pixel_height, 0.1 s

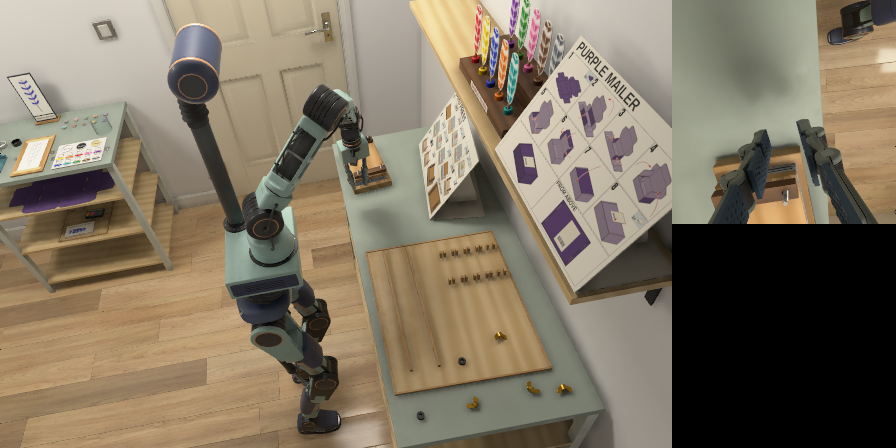R -74 1269 1359, 3 100 1, -96 3 -29, 32. Base. Camera 1399, -9 73 67, 99 12 0

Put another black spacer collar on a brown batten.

R361193127500537501503
